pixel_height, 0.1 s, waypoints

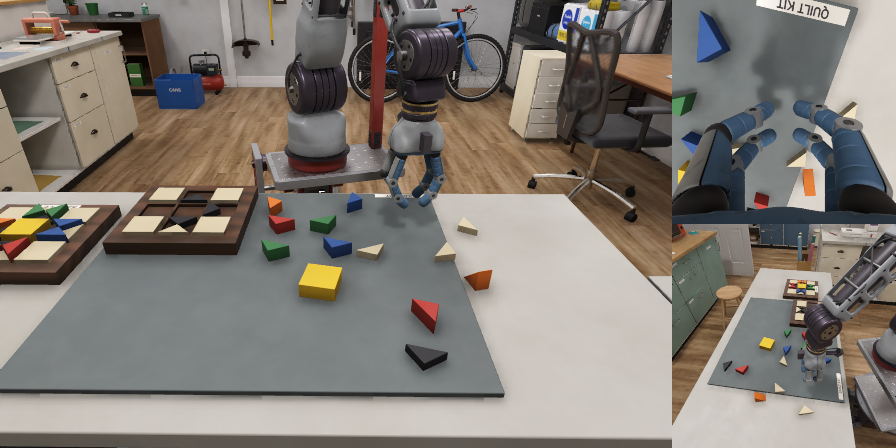R 139 370 742, -1 100 0, 98 1 20, 20, tips 18 -18 147, 18 18 147, -18 18 147, -18 -18 147. Camera 443, 0 50 86, 100 0 0

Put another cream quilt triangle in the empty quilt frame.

R457195072500502499499t500500500i500500500m500501500r500500500
